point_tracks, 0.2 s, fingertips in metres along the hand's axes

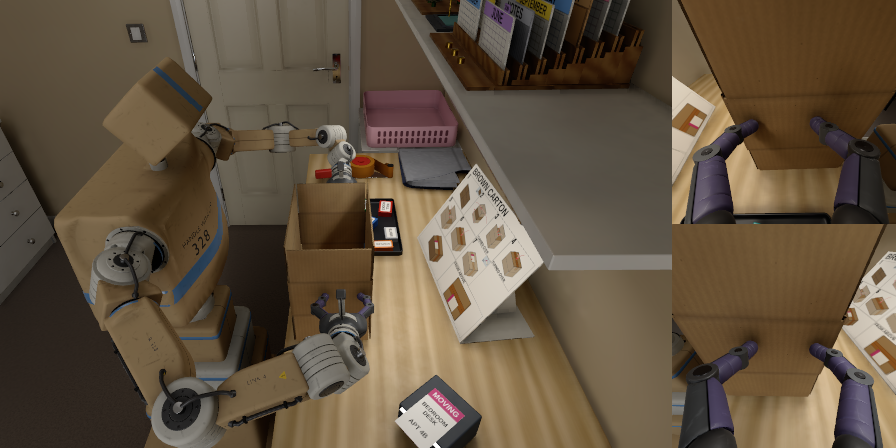R 15 161 932, 1 -32 95, 100 -1 -2, 60, tips 0 -39 145, 0 38 146. L 17 -16 1172, 0 82 -57, -100 1 1, 60, tips 0 39 146, 0 -38 145. Base. Camera 872, -2 -80 -60
0: (342.1, 327.4, 0.818)
1: (323.7, 297.1, 0.933)
2: (360.5, 296.9, 0.931)
3 thumb: (0.000, -0.039, 0.145)
4 index: (0.000, 0.038, 0.146)
10: (340.9, 183.6, 1.240)
11: (326.7, 217.4, 1.172)
12: (355.9, 217.1, 1.171)
13 thumb: (0.000, 0.039, 0.146)
14 index: (0.000, -0.038, 0.145)
base: (0.000, 0.000, 0.000)

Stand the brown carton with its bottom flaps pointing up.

0: (342.3, 328.2, 0.834)
1: (324.0, 298.5, 0.948)
2: (358.9, 297.9, 0.947)
3 thumb: (0.000, -0.037, 0.146)
4 index: (0.000, 0.037, 0.147)
10: (340.7, 189.3, 1.242)
11: (325.2, 223.1, 1.174)
12: (356.6, 222.7, 1.172)
13 thumb: (0.000, 0.041, 0.147)
14 index: (0.000, -0.042, 0.147)
